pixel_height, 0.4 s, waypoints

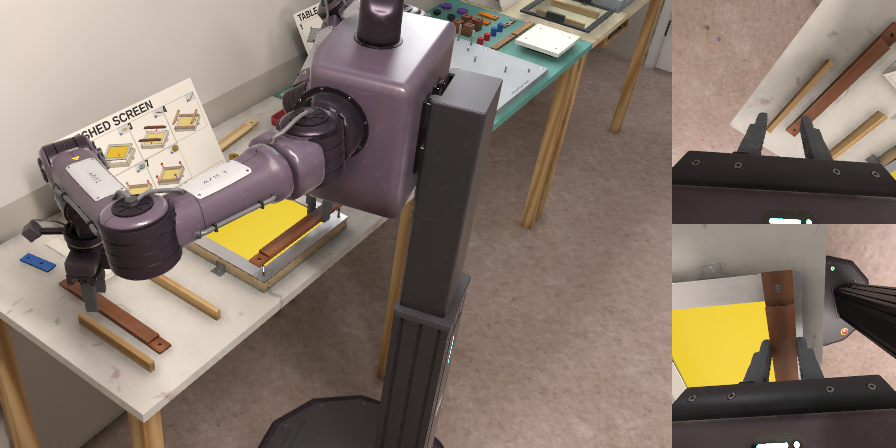R 32 1053 1415, 0 100 0, 81 0 -59, 29. L -360 974 1029, 0 100 0, 3 0 100, 40. Base. Camera 1131, 4 61 79, 100 -7 0

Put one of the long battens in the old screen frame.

R321216072500499500471 L095294157 B500500500
